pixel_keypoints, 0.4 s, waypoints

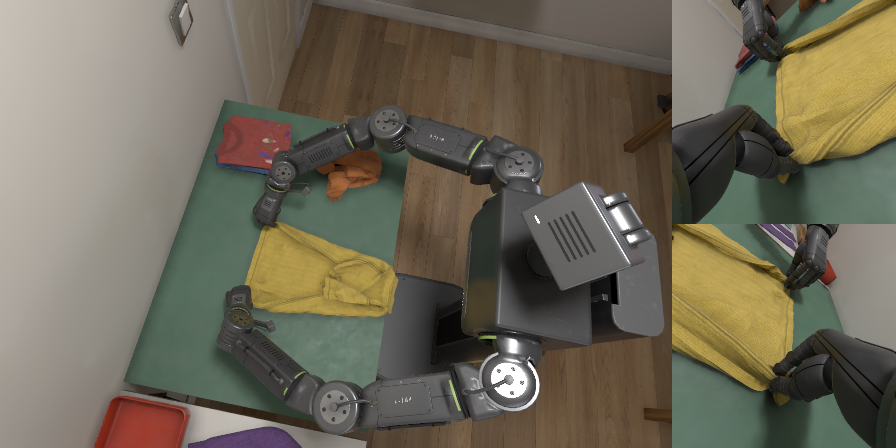R -189 -4 1204, -7 37 93, -52 78 -35, 0, tips 14 34 105, 22 42 106, 2 38 106, -11 38 102, -24 40 92. L -241 213 1119, -7 34 94, 15 93 -33, 0, tips 12 -30 106, 16 -43 106, 5 -42 106, -10 -38 102, -23 -40 92. Base. Camera 1155, 7 -36 -93

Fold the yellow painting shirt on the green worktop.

R433467483436491483432499481t502525488i494487494m503493496r500500500l500501500 L404604477411620481410605482t503471487i500515494m500508496r500499500l500499500 B500500500
